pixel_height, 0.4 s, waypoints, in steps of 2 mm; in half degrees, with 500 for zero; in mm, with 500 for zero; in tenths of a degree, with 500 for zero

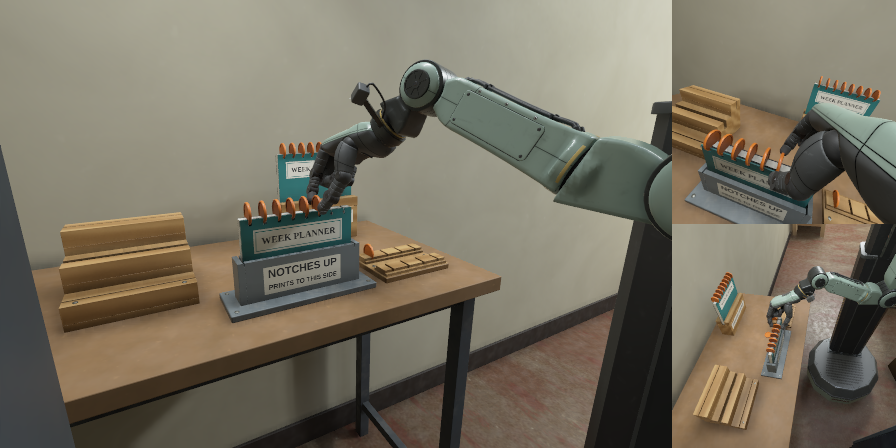R -32 136 652, -44 89 -10, -45 -13 88, 19, tips 21 30 148, 20 81 150, 8 54 76, -13 51 67. Base. Camera 1112, 0 27 96, 100 1 0

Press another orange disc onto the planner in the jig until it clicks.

R318199488500499500502t500498500i500502500m500499500r500499501 B500500500
